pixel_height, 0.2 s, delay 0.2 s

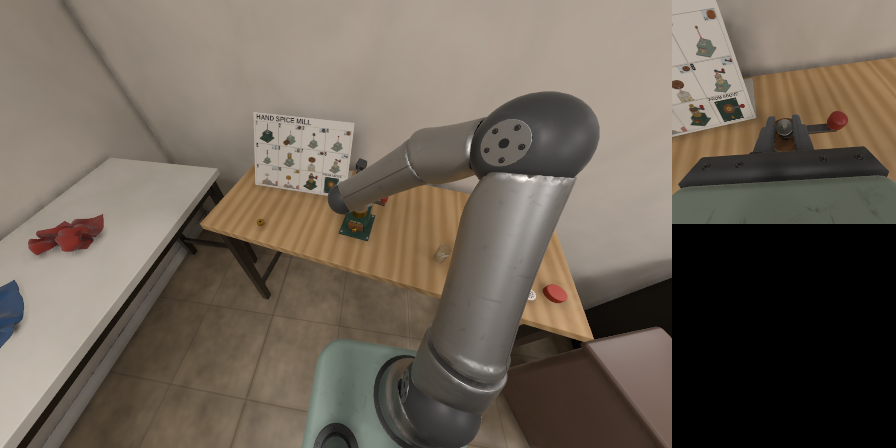R 86 519 558, 31 58 75, 93 -1 -37, 23. Base. Head 9 51. Camera 695, 0 78 63, 100 0 0

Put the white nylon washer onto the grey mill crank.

R361192168500500500511
